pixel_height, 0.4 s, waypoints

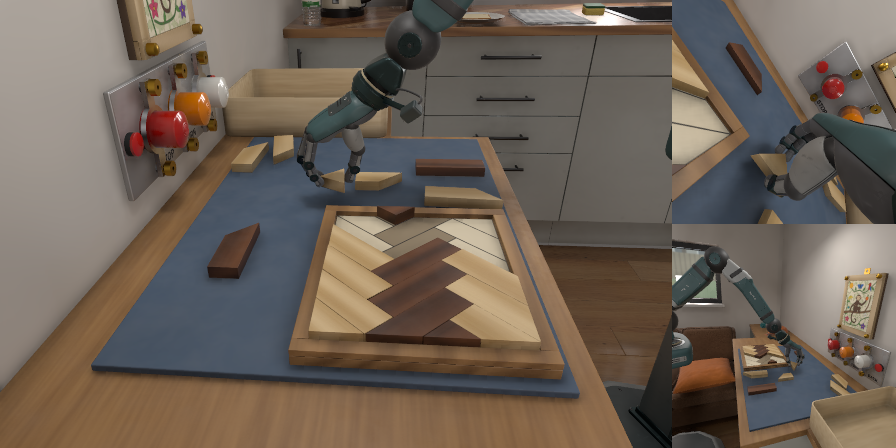R -13 327 762, 0 98 20, -100 0 -2, 31, tips 15 23 124, 24 69 125, 6 69 125. Base. Camera 382, -1 48 88, 100 2 0

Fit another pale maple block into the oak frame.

R358171068465548487486t500504500i500500500m501500500 B500500500
